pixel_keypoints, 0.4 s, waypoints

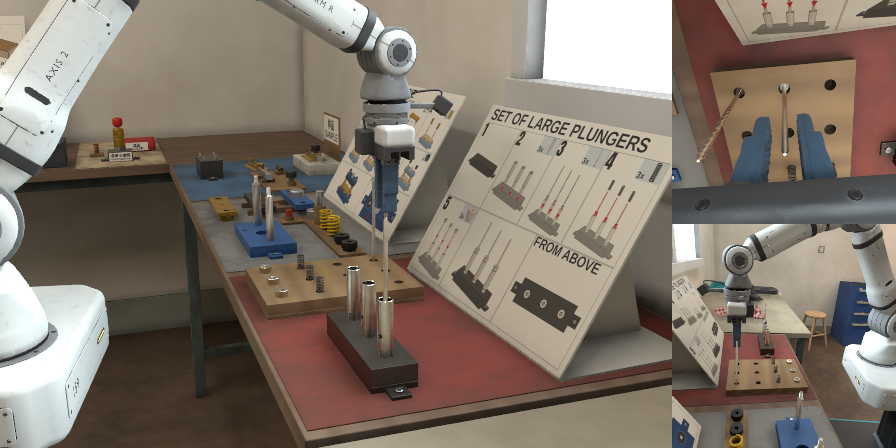R 76 -33 1143, 1 97 26, 29 24 -93, 20. Camera 392, -2 -97 -26

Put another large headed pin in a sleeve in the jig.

R549349500546464492551468508
